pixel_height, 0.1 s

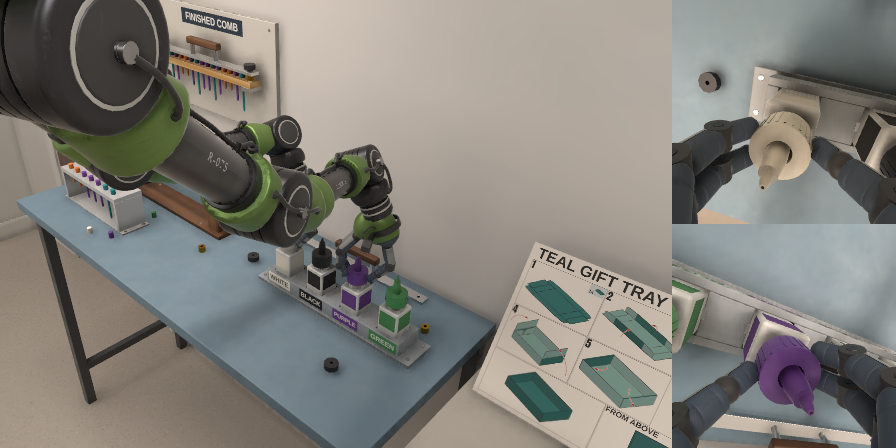R 67 673 960, -24 97 6, -94 -25 22, 37, tips 0 -27 145, 12 28 146, -12 27 147. L -83 671 1092, -15 98 11, 79 19 -58, 36, tips 0 27 145, 12 -27 147, -12 -27 146. Base. Camera 804, 1 50 86, 100 -3 0

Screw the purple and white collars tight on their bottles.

R358272130499577499485t500503500i500495499m500495499 L289236130498577500485t500495499i500506499m500505498 B500500500
